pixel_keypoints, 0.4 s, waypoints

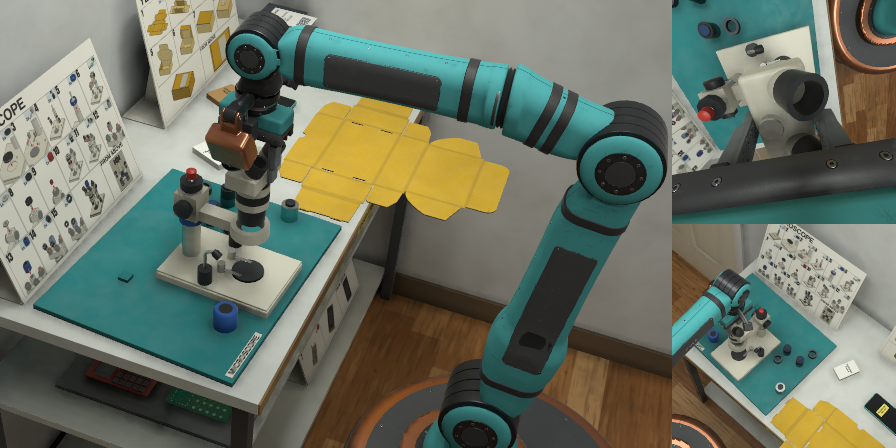R -135 -91 1542, -9 78 62, 91 31 -25, 56. Camera 1158, 10 -78 -62

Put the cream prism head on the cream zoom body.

R419329504399413503435431505
